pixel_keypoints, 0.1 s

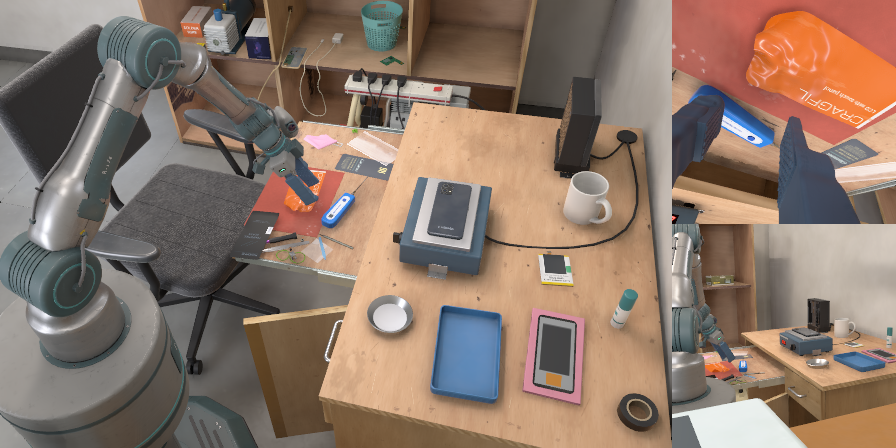R -62 -105 1562, 53 54 66, -4 -76 65, 53. Camera 1115, -6 -69 -72

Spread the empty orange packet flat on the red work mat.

R444399493474455498470425498
